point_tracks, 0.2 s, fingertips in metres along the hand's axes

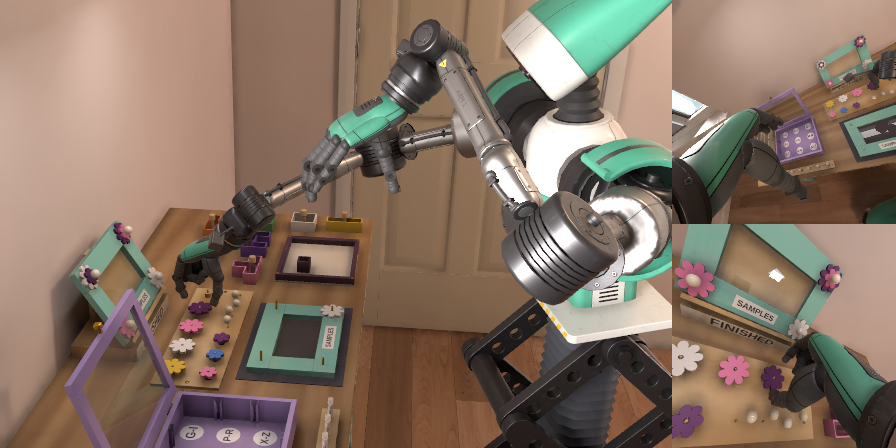R -257 135 1577, -5 91 41, -93 -19 32, 30, tips 15 15 124, 15 78 125, 6 43 74, -10 40 66, -22 39 60. L 23 -52 1163, -3 91 41, 99 -4 15, 96, tips 15 12 123, 21 -106 124, 4 -106 125, -13 -107 122, -28 -104 102. Camera 1617, 2 -91 -41
0: (196.9, 237.0, 1.528)
1: (209.8, 297.9, 1.569)
2: (186.3, 292.0, 1.585)
3 thumb: (0.015, 0.015, 0.124)
4 index: (0.015, 0.078, 0.125)
5 middle: (0.006, 0.043, 0.074)
6 ring: (-0.010, 0.040, 0.066)
7 little: (-0.022, 0.039, 0.060)
10: (354.7, 101.5, 1.114)
11: (392.6, 184.4, 1.172)
12: (309.9, 187.1, 1.155)
13 thumb: (0.015, 0.012, 0.123)
14 index: (0.021, -0.106, 0.124)
15 middle: (0.004, -0.106, 0.125)
16 ring: (-0.013, -0.107, 0.122)
17 little: (-0.028, -0.104, 0.102)

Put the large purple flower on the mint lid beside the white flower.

0: (197.0, 239.1, 1.529)
1: (209.8, 299.9, 1.570)
2: (186.4, 294.0, 1.586)
7 little: (-0.021, 0.039, 0.060)
10: (354.5, 101.6, 1.114)
11: (392.5, 184.5, 1.172)
12: (309.8, 187.2, 1.155)
